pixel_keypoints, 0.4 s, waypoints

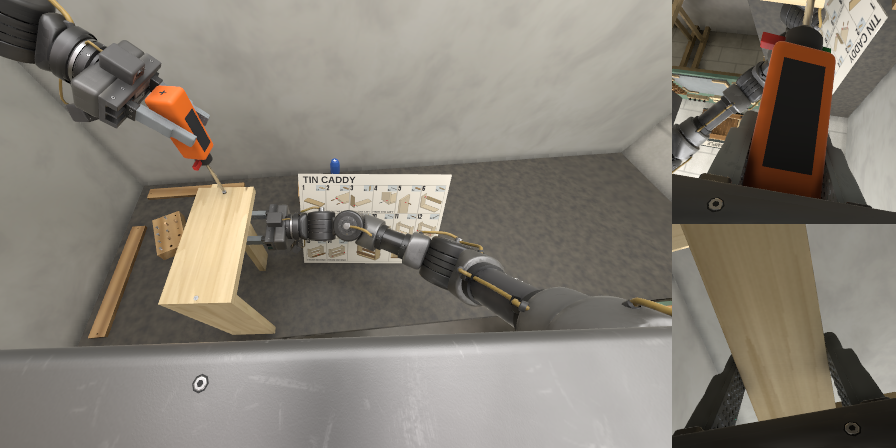R -244 10 628, -100 2 -2, 3 85 -53, 60. L -225 -154 388, 75 42 50, 13 -84 52, 42. Base. Camera 764, 0 -53 -85

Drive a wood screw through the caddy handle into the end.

R451501502406487496402522504 L273283534368348520354379535 B500500499
